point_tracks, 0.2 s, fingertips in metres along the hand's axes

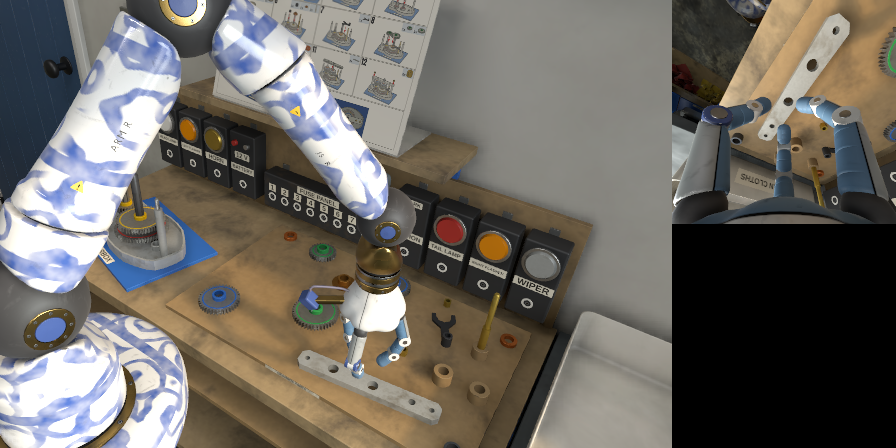R 44 201 781, -7 83 55, 44 -47 77, 34, tips 0 -25 146, 22 12 147, -22 13 147. Base. Camera 685, 7 -83 -55
0: (373.1, 296.2, 0.715)
1: (357.1, 369.0, 0.760)
2: (371.4, 345.2, 0.801)
3 thumb: (0.000, -0.025, 0.146)
4 index: (0.022, 0.012, 0.147)
5 middle: (-0.022, 0.013, 0.147)
base: (0.000, 0.000, 0.000)

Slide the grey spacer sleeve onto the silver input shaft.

0: (404.1, 316.7, 0.689)
1: (387.0, 391.0, 0.734)
2: (399.0, 364.5, 0.776)
3 thumb: (0.000, -0.025, 0.147)
